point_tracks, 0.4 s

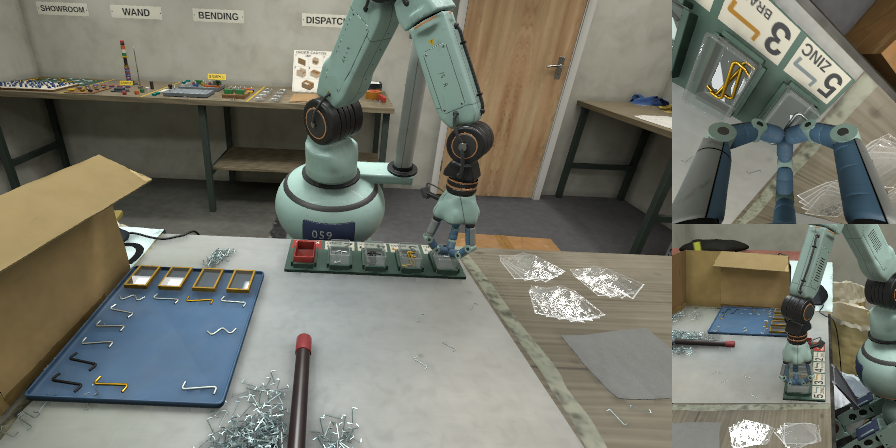R 247 66 882, -4 89 45, 99 0 11, 2, tips 0 -9 132, 7 5 133, -7 5 133. Base. Camera 488, 4 -89 -45
0: (456.8, 203.3, 0.828)
1: (442.2, 253.0, 0.881)
2: (451.6, 252.9, 0.884)
3: (0.000, -0.009, 0.132)
4: (0.007, 0.005, 0.133)
5: (-0.007, 0.005, 0.133)
base: (0.000, 0.000, 0.000)

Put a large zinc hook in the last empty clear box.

0: (456.6, 204.1, 0.828)
1: (442.2, 253.8, 0.881)
2: (451.2, 253.6, 0.883)
3: (0.000, -0.009, 0.130)
4: (0.007, 0.004, 0.130)
5: (-0.007, 0.004, 0.130)
